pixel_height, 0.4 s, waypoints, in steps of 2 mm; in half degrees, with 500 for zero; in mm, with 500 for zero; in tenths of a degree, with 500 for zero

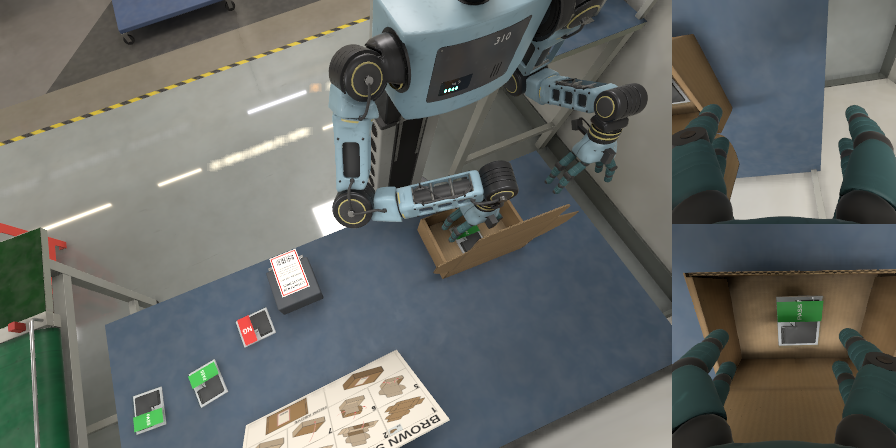R 289 893 373, 1 100 -1, 94 0 35, 104, tips 19 -60 131, 19 60 131, -19 59 131, -19 -59 131. L 562 845 472, 7 96 -26, 98 -1 21, 112, tips 19 66 132, 19 -66 131, -19 -66 131, -19 66 131. Base. Camera 1811, -6 92 40, 100 7 0

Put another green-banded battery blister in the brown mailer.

R404233460501506500501t500500500i500501500m500500500r500500500 L577178483500500500500i500500500m500500500r500500500 B500500500
